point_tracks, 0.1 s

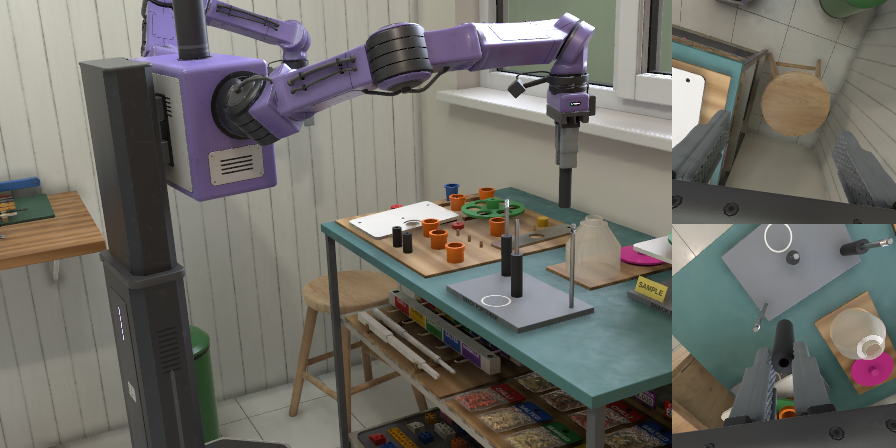R 412 -116 1455, 7 95 30, -1 -30 95, 19. L -96 -278 2147, 7 95 30, -51 -22 83, 94. Base. Camera 634, -7 -95 -30
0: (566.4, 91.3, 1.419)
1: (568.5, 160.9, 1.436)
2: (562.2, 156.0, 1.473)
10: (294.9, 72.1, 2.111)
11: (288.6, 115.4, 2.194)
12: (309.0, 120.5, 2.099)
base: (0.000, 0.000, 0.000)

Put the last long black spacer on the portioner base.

0: (579.5, 97.8, 1.382)
1: (580.0, 167.9, 1.408)
2: (576.5, 165.3, 1.427)
10: (295.1, 72.0, 2.111)
11: (288.7, 115.3, 2.194)
12: (309.1, 120.4, 2.099)
